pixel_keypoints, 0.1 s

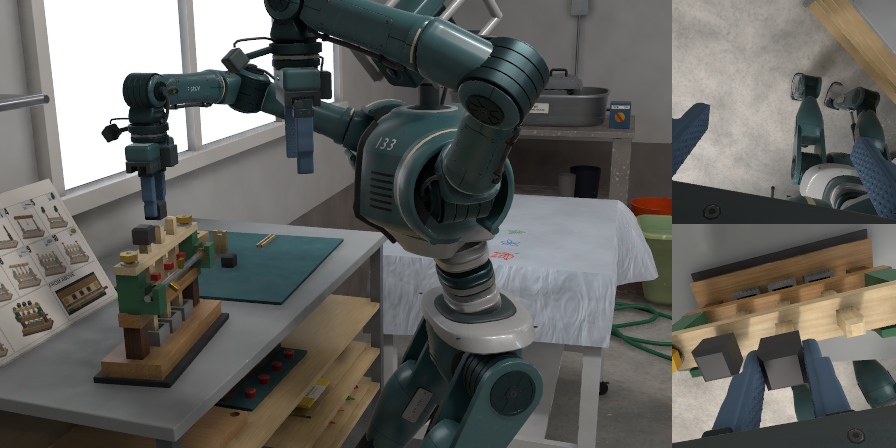R -325 -30 1436, 3 96 26, 19 -26 95, 30. L -50 -92 1086, 2 97 26, -17 -25 95, 110. Base. Camera 613, -2 -97 -26

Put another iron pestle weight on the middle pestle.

R315382502316484506325476499 L459265500 B500500500
